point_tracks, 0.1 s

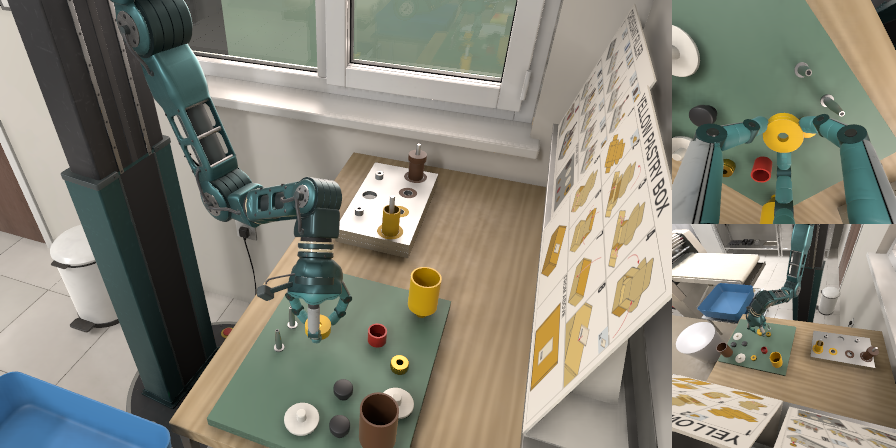R -33 183 959, 1 79 61, 7 -61 79, 41, tips 0 -29 152, 25 14 152, -24 14 152. Base. Camera 810, -1 -79 -61
0: (314.7, 274.7, 0.886)
1: (315.4, 335.4, 0.935)
2: (318.7, 310.3, 0.983)
3: (0.000, -0.029, 0.152)
4: (0.025, 0.014, 0.152)
5: (-0.024, 0.014, 0.152)
base: (0.000, 0.000, 0.000)

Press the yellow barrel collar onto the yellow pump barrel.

0: (327.9, 247.7, 0.906)
1: (328.8, 305.6, 0.961)
2: (328.5, 287.9, 0.997)
3: (0.000, -0.015, 0.146)
4: (0.005, 0.003, 0.143)
5: (-0.006, 0.003, 0.143)
